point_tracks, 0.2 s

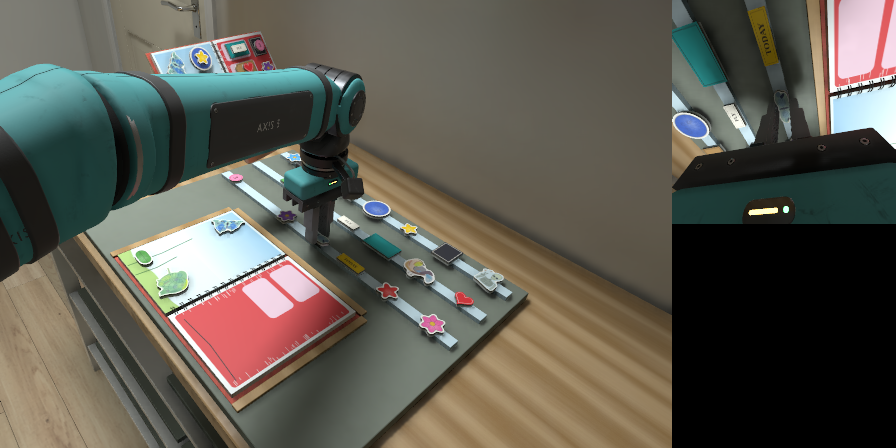R -30 14 745, -9 80 59, -73 35 -58, 16. Camera 492, 9 -81 -59
0: (321.8, 166.7, 0.674)
1: (324.9, 227.4, 0.755)
2: (308.0, 235.3, 0.734)

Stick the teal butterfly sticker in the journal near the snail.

0: (315.1, 156.5, 0.659)
1: (315.2, 221.2, 0.735)
2: (305.6, 225.6, 0.724)
